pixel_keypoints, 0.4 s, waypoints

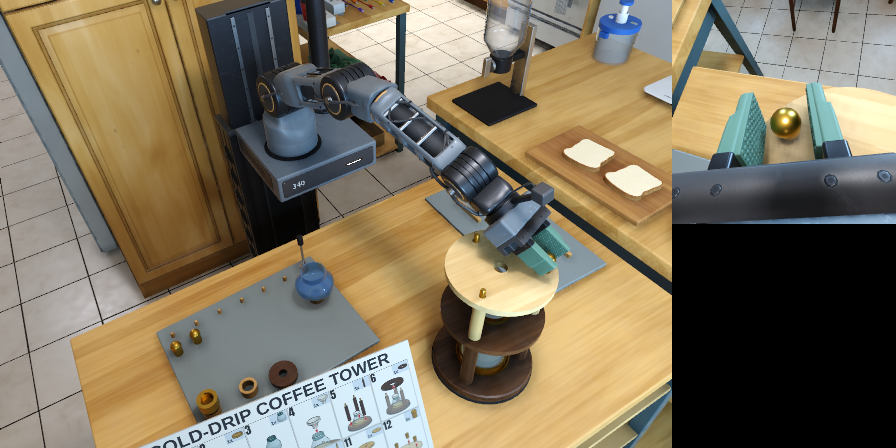R 350 54 871, 68 73 -10, -66 55 -51, 36. Base. Camera 1837, -7 -72 -69

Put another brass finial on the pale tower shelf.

R657420447723483440708513437 B500500500
